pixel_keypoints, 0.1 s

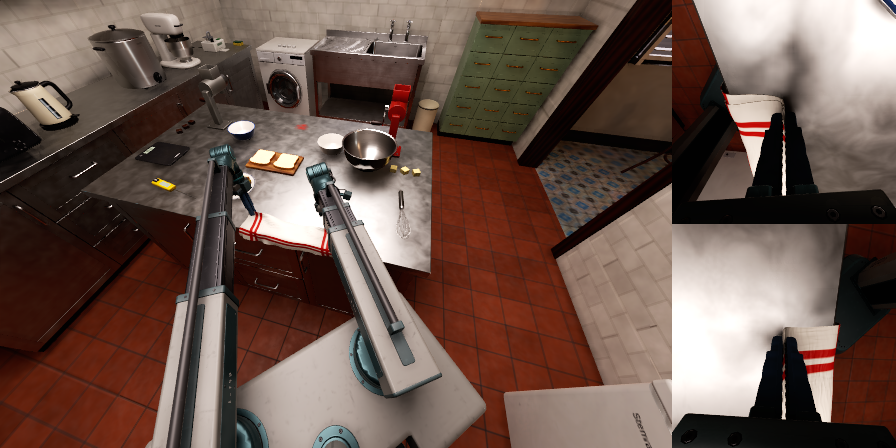R -7 25 854, 21 77 61, -26 64 -72, 3. L -340 -50 912, 21 79 57, 27 -61 74, 3. Camera 707, 0 -63 -78

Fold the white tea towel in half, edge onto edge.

R494462523501499517500501526 L409433523422471515421474525
